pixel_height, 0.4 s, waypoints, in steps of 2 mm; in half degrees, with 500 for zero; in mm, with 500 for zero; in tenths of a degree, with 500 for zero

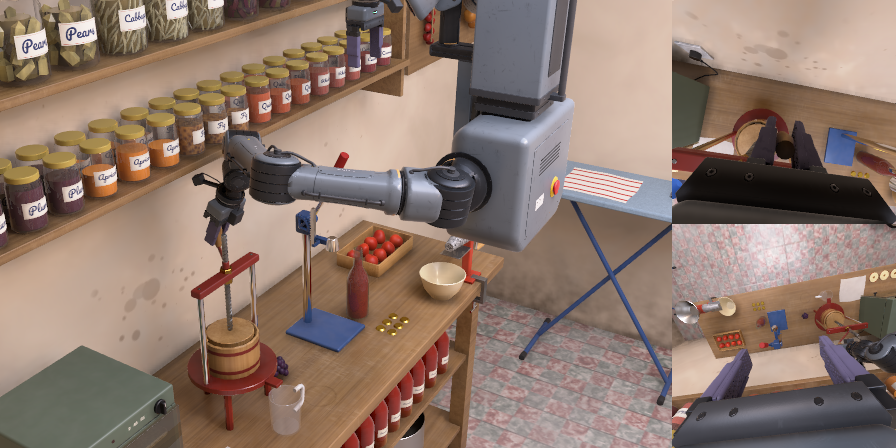R 69 502 1912, 0 100 0, -52 0 -85, 94. L -302 932 1821, -34 91 21, 53 0 85, 24. Base. Camera 2267, 0 44 90, 100 0 0

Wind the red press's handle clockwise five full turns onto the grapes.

R364056883 L247238667500500500497
